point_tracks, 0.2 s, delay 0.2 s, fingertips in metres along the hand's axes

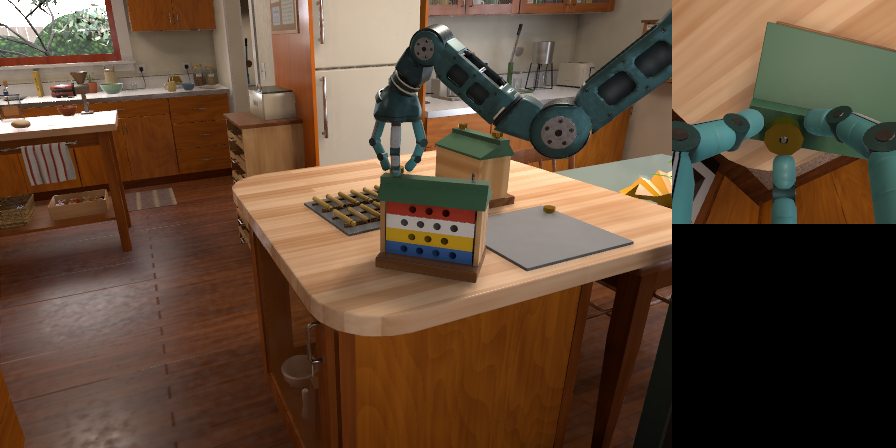R 126 -120 986, 3 93 37, 75 22 -62, 36, tips 0 -26 153, 23 13 152, -22 13 152. Base. Camera 1377, -3 -93 -37
0: (397.0, 105.1, 0.942)
1: (385.1, 162.5, 1.004)
2: (407.5, 166.5, 0.969)
3 thumb: (0.000, -0.026, 0.153)
4 index: (0.023, 0.013, 0.152)
5 middle: (-0.022, 0.013, 0.152)
base: (0.000, 0.000, 0.000)

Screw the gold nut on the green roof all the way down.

0: (396.9, 106.2, 0.942)
1: (386.2, 163.7, 1.003)
2: (406.2, 167.4, 0.971)
3 thumb: (0.000, -0.021, 0.153)
4 index: (0.019, 0.010, 0.152)
5 middle: (-0.018, 0.011, 0.152)
